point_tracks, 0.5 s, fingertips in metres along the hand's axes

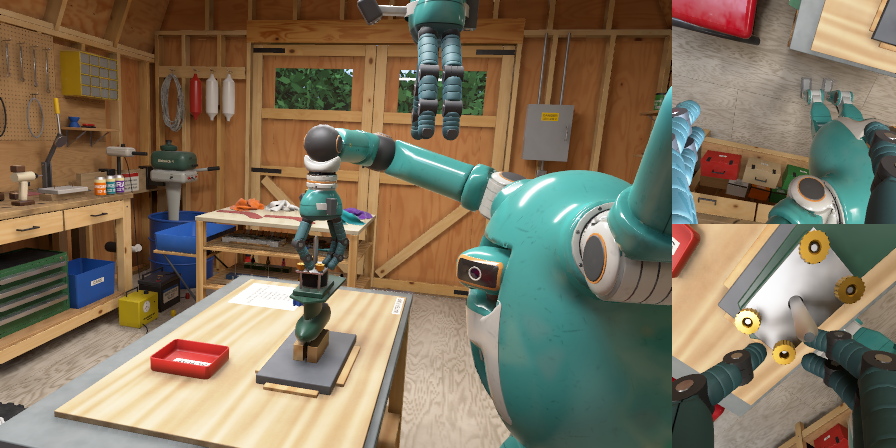R -33 76 976, -4 98 17, 84 -6 55, 28, tips 0 -23 146, 12 22 147, -12 22 147. L 100 -107 532, -5 98 17, 4 -17 98, 126, tips 0 75 145, 12 -74 147, -12 -74 147. Base. Camera 485, 5 -98 -17
0: (320.4, 201.4, 0.956)
1: (308.2, 262.1, 0.963)
2: (328.6, 259.5, 0.989)
3 thumb: (0.000, -0.023, 0.146)
4 index: (0.012, 0.022, 0.147)
5 middle: (-0.012, 0.022, 0.147)
10: (435.9, 8.3, 0.511)
11: (417.6, 126.4, 0.604)
12: (438.1, 122.5, 0.460)
13 thumb: (0.000, 0.075, 0.145)
14 index: (0.012, -0.074, 0.147)
15 middle: (-0.012, -0.074, 0.147)
base: (0.000, 0.000, 0.000)

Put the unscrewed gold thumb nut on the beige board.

0: (319.4, 201.5, 0.954)
1: (313.4, 261.5, 0.969)
2: (321.8, 260.4, 0.981)
3 thumb: (0.000, -0.011, 0.146)
4 index: (0.012, 0.011, 0.147)
5 middle: (-0.012, 0.011, 0.147)
